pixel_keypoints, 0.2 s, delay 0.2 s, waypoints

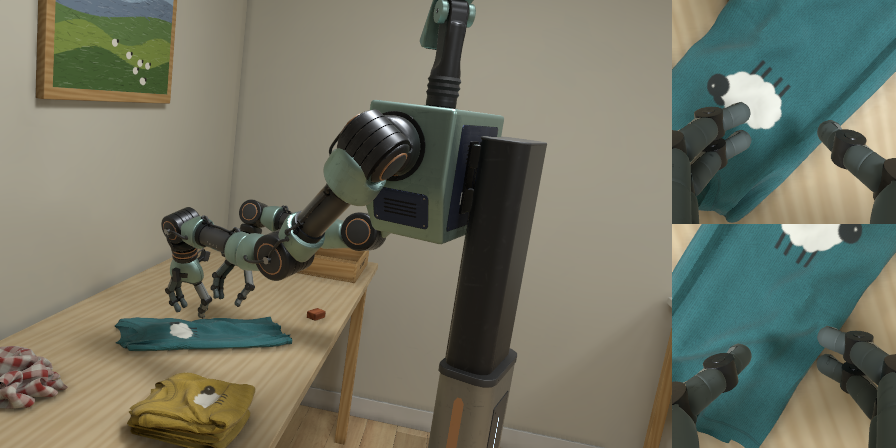R -288 196 1695, -30 95 -4, -84 -25 48, 49, tips 0 -33 146, 12 33 147, -12 33 147. L -362 210 1569, -2 89 46, 86 25 -45, 49, tips 0 34 145, 12 -33 147, -12 -33 147. Base. Camera 646, 12 -97 -19

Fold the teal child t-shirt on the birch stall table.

R406543501404613500382600502t500500500i500500500m500500500 L351564501365630502346619500t500500500i500500500 B502443554
